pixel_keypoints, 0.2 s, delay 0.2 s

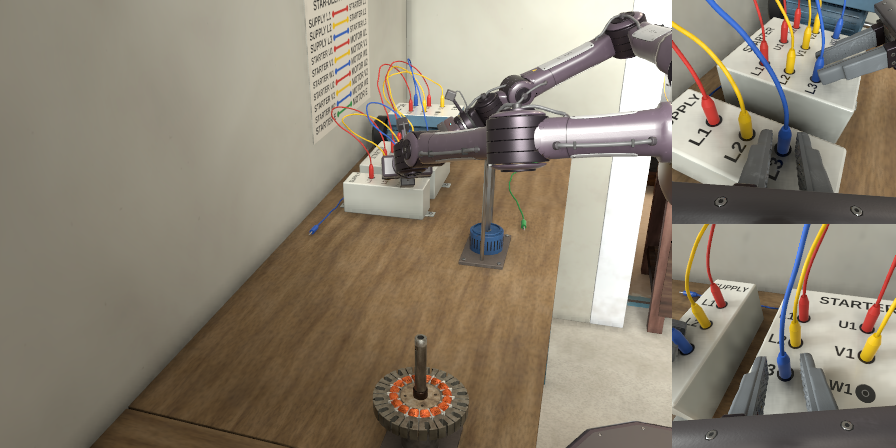R 213 -178 1664, -82 51 25, 1 -43 90, 29. L 161 -120 1557, 3 9 100, 100 -4 -3, 21. Base. Camera 667, -5 -90 -43

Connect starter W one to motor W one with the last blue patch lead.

R623356499584400498581389502 L570409497576422497556424497 B500500500
